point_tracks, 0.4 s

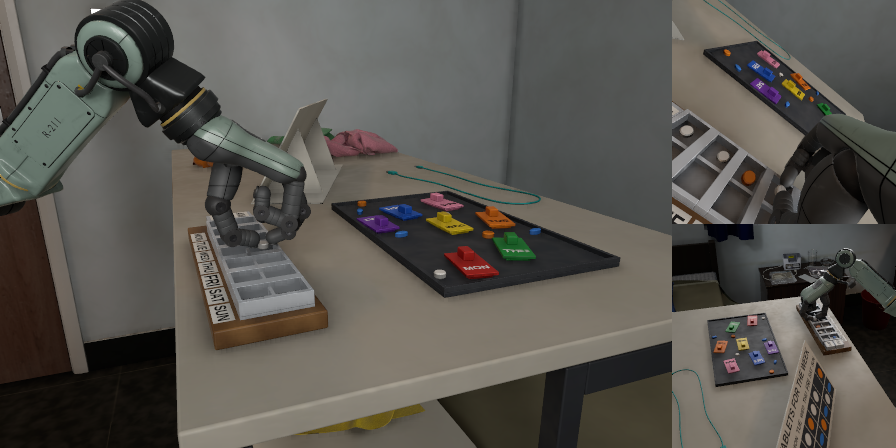R -85 28 589, 3 96 29, 94 -12 32, 1, tips 22 41 129, 24 67 132, 8 54 75, -13 52 68. Base. Camera 230, -3 -96 -29
0: (257.4, 146.7, 0.555)
1: (256.3, 247.4, 0.586)
2: (273.2, 245.1, 0.592)
3: (0.022, 0.041, 0.129)
4: (0.024, 0.067, 0.132)
5: (0.008, 0.054, 0.075)
6: (-0.013, 0.052, 0.068)
base: (0.000, 0.000, 0.000)

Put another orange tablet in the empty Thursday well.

0: (260.3, 137.3, 0.553)
1: (255.3, 239.4, 0.583)
2: (279.6, 236.1, 0.592)
3: (0.022, 0.034, 0.130)
4: (0.023, 0.076, 0.131)
5: (0.008, 0.053, 0.083)
6: (-0.013, 0.050, 0.074)
base: (0.000, 0.000, -0.001)
